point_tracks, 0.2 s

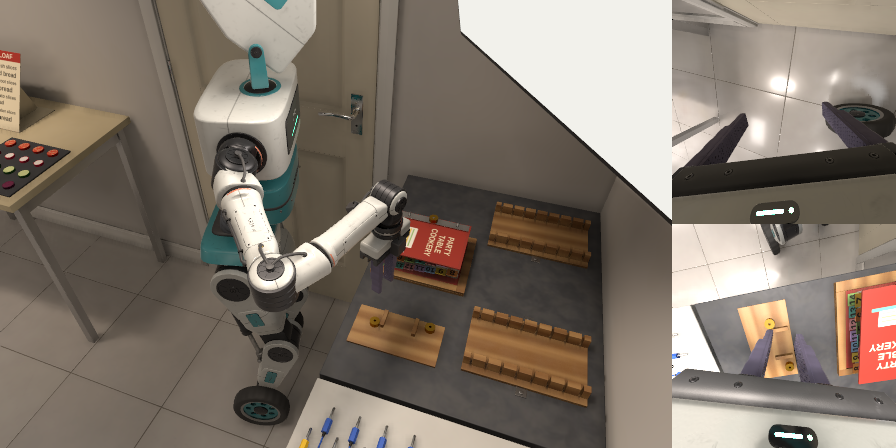R 112 138 1211, 2 74 67, 64 -52 57, 38. L -392 111 2086, -32 68 65, 94 28 18, 128. Base. Camera 1860, -2 -75 -67
0: (384.1, 244.7, 1.131)
1: (374.6, 287.5, 1.195)
2: (388.6, 273.4, 1.227)
10: (246.3, 230.4, 2.008)
11: (257.6, 254.7, 2.099)
12: (222.7, 245.0, 2.073)
base: (0.000, 0.000, 0.000)

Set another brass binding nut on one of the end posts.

0: (378.5, 255.3, 1.122)
1: (372.0, 299.2, 1.182)
2: (380.7, 282.2, 1.221)
10: (246.4, 230.4, 2.008)
11: (257.6, 254.7, 2.099)
12: (222.7, 245.1, 2.073)
